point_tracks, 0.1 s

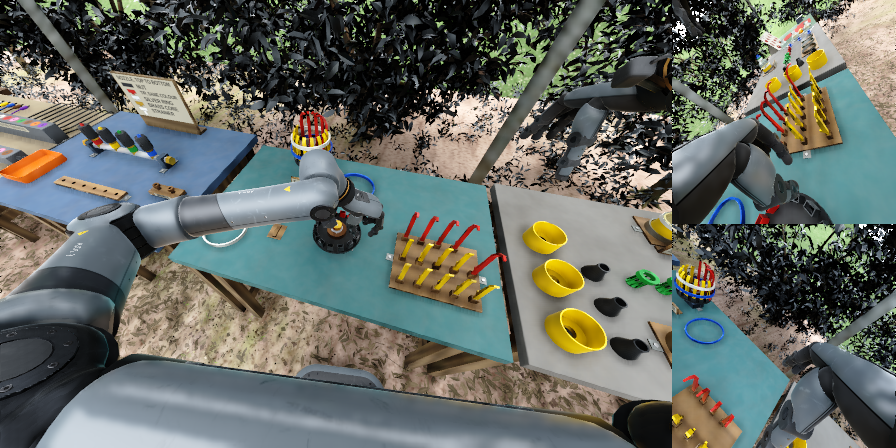R 377 -130 399, 0 61 79, 11 -79 61, 96, tips 17 -13 122, 29 106 123, 6 107 125, -18 107 121. L 74 18 583, 0 60 80, -98 15 -11, 11, tips 17 -25 123, 25 -62 124, 6 -44 74, -13 -41 66. Base. Camera 617, 0 -61 -79
0: (612.6, 73.0, 0.304)
1: (562.7, 170.8, 0.364)
2: (532.6, 132.1, 0.434)
3: (0.017, -0.013, 0.122)
4: (0.029, 0.106, 0.123)
5: (0.006, 0.107, 0.125)
6: (-0.018, 0.107, 0.121)
10: (368.6, 198.1, 0.488)
11: (357.5, 230.9, 0.582)
12: (369.1, 229.1, 0.585)
13: (0.017, -0.025, 0.123)
14: (0.025, -0.062, 0.124)
15: (0.006, -0.044, 0.074)
16: (-0.013, -0.041, 0.066)
base: (0.000, 0.000, 0.000)

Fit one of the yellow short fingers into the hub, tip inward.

0: (612.5, 73.0, 0.304)
1: (562.6, 170.8, 0.364)
2: (532.6, 132.1, 0.434)
10: (368.7, 198.1, 0.487)
11: (357.9, 230.9, 0.581)
12: (368.8, 229.2, 0.584)
13: (0.017, -0.028, 0.123)
15: (0.006, -0.044, 0.075)
16: (-0.013, -0.040, 0.066)
